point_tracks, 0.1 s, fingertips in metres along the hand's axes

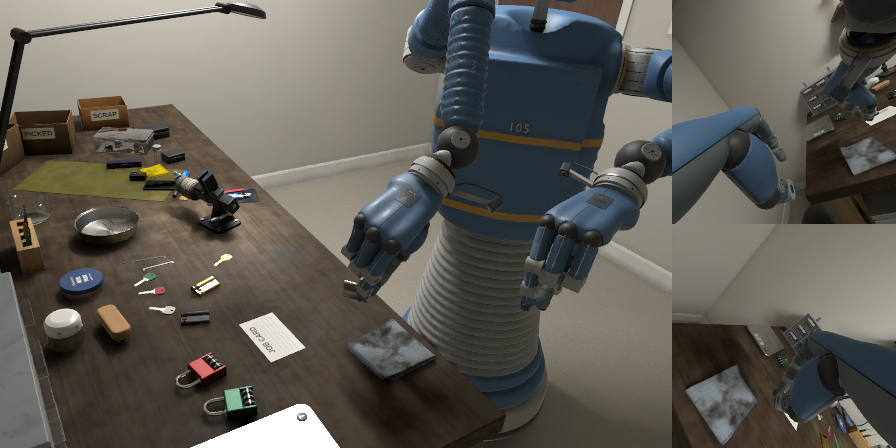R 57 118 1102, -41 80 43, -54 17 -83, 0, tips 30 60 197, 31 88 199, 11 73 101, -19 69 89. L 342 123 1003, -35 92 15, 59 10 80, 25, tips 27 -39 198, 27 -111 200, 11 -70 120, -18 -65 107. Camera 763, 6 -87 -49
0: (395.1, 235.1, 1.050)
1: (368.3, 284.8, 1.110)
2: (363.0, 287.5, 1.094)
3 thumb: (0.030, 0.060, 0.197)
4 index: (0.031, 0.088, 0.199)
5 middle: (0.011, 0.073, 0.101)
6 ring: (-0.019, 0.069, 0.089)
10: (565.9, 230.2, 0.985)
11: (540.9, 295.3, 1.021)
12: (532.3, 295.3, 0.984)
13 thumb: (0.027, -0.039, 0.198)
14 index: (0.027, -0.111, 0.200)
15 middle: (0.011, -0.070, 0.120)
16 ring: (-0.018, -0.065, 0.107)

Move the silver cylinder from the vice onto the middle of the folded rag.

0: (423.1, 260.6, 1.037)
1: (394.9, 312.5, 1.090)
2: (391.3, 316.0, 1.072)
3 thumb: (0.032, 0.085, 0.187)
4 index: (0.035, 0.062, 0.188)
10: (565.6, 230.2, 0.985)
11: (540.6, 295.4, 1.021)
12: (532.0, 295.4, 0.985)
14 index: (0.027, -0.111, 0.199)
16 ring: (-0.018, -0.064, 0.106)
